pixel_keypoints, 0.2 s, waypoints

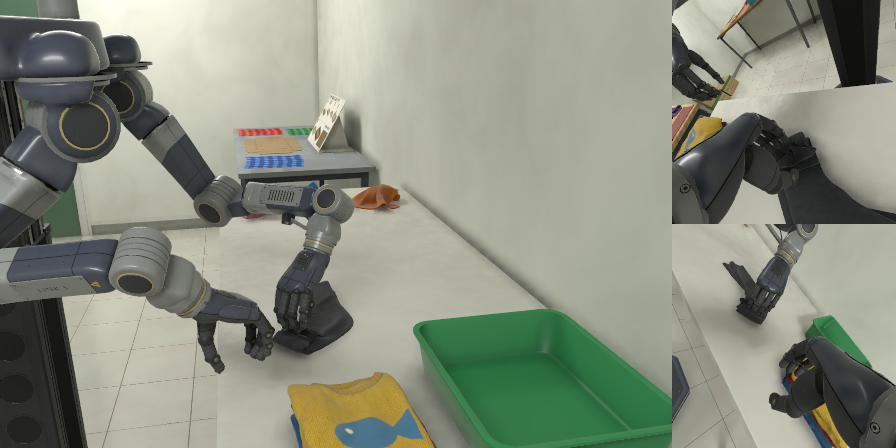R -154 201 877, 8 93 37, 74 -30 60, 41, tips 15 19 124, 21 75 125, 4 75 125, -12 76 122, -27 78 110. L -76 186 1142, 5 94 34, 61 -30 74, 42, tips 15 -19 124, 21 -76 125, 4 -76 125, -12 -76 122, -28 -78 109. Base. Camera 1377, -1 -95 -31

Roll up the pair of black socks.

R387591501381709499416681502t500500500m500500500r500500500l500500500 L440554462459622472437648469t500503500i500498500m500499500r500497500l500499500 B501500500
